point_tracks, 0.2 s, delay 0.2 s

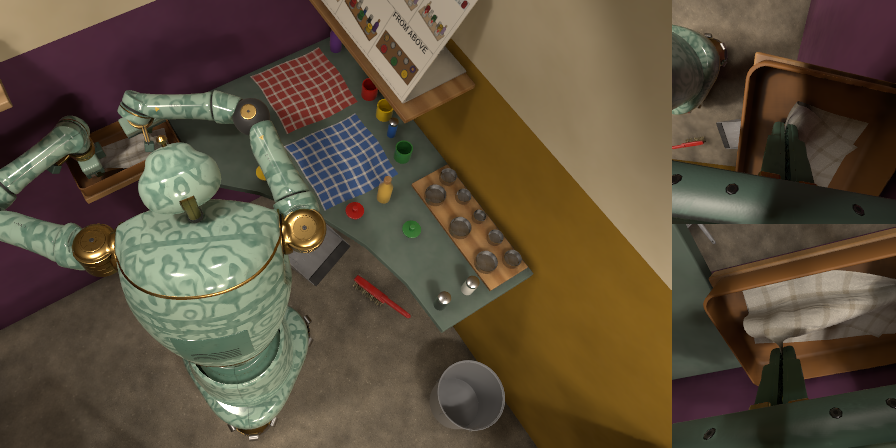R -542 -268 1594, -21 11 97, -84 48 -24, 2. L -678 -150 1587, -7 36 93, -50 -82 28, 2. Base. Camera 1451, 3 -41 -91
0: (140.4, 116.9, 1.477)
1: (149.4, 127.6, 1.596)
2: (142.4, 130.9, 1.591)
10: (82.2, 150.3, 1.475)
11: (95.8, 167.5, 1.590)
12: (98.7, 173.5, 1.584)
base: (0.000, 0.000, 0.000)

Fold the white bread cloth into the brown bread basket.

0: (140.7, 118.7, 1.458)
1: (150.8, 130.7, 1.577)
2: (144.2, 133.7, 1.573)
